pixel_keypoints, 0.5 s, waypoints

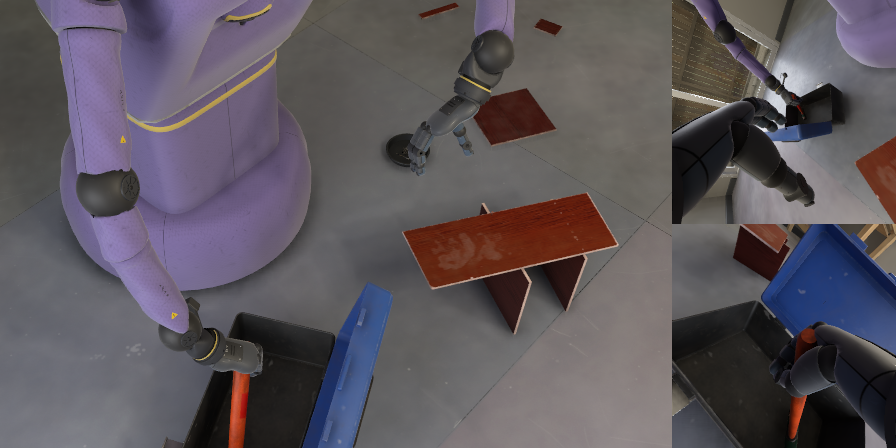R -171 268 1649, -4 58 81, 100 3 3, 0, tips 17 37 104, 26 41 105, 7 41 105. L 190 -117 1578, 12 86 50, 90 -30 30, 83, tips 17 11 104, 26 -92 107, 7 -92 107. Camera 1622, 2 -64 -76

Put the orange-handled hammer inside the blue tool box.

R406677509402722508413723508t502518491i500485490m500489493 L601306500630388500580412500t500500500i500500500m500500500
